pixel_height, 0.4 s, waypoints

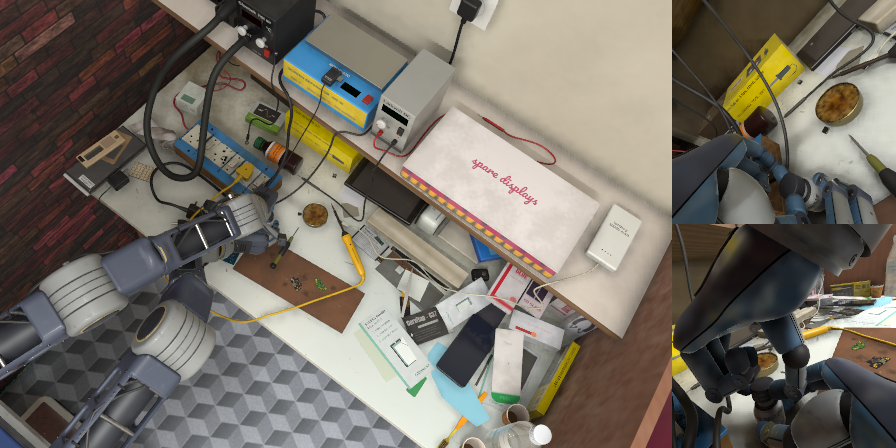R -29 1232 573, 35 53 78, 91 -1 -41, 19, tips 14 25 104, 20 57 106, 6 56 105, -8 36 47. L -28 1210 583, 0 100 0, -33 0 -94, 9, tips 15 -24 90, 15 -53 92, 6 -38 54, -9 -36 47. Camera 1248, 10 90 42, 99 -11 0

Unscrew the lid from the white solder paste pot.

R265223012500500500485t501522492i499487496m499489496r500500500 L267213047500500500496t500498499i501503499m500501501r500500502
